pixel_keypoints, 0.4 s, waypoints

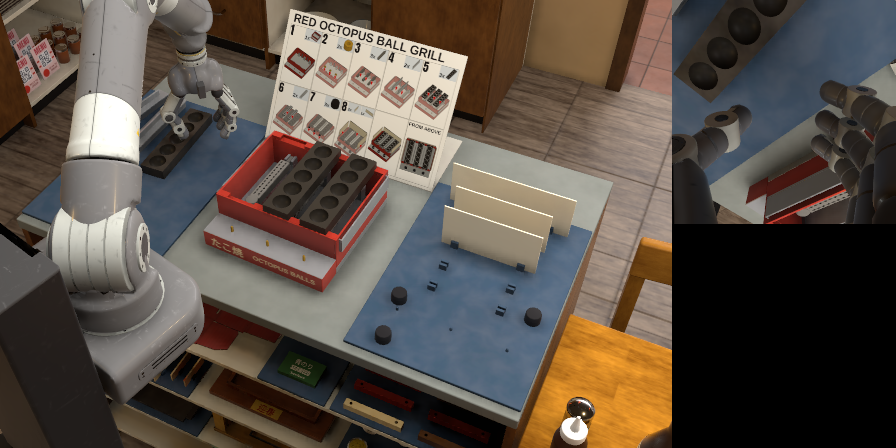R -292 -214 1871, 0 70 71, 94 -25 24, 62, tips 0 -44 175, 30 41 178, 0 41 178, -30 41 178. Base. Camera 2146, -1 -70 -72

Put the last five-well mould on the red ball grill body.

R340283521328345529366351513t500499500i500500500m500501500r500500500 B500500500
